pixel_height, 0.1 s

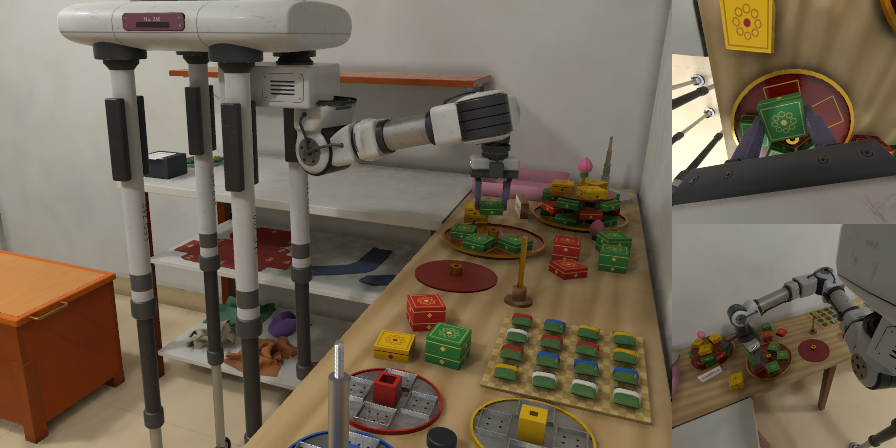R 386 401 1430, 0 100 0, 100 0 -9, 54. Base. Camera 479, 0 30 95, 100 -1 0

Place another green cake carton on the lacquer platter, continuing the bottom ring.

R489209066500500500499 B500500500
